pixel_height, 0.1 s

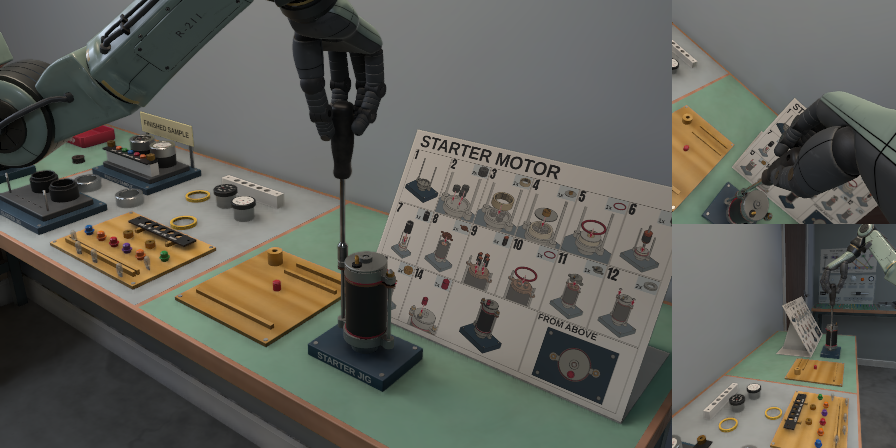R -9 249 825, 0 100 0, 54 0 84, 20, tips 18 46 149, 28 81 151, 5 90 151, -16 64 143. Base. Camera 580, 0 42 91, 100 1 0

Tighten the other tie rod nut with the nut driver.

R330121330500543500485t501510497i500497499m500494499r500500500 B500500500
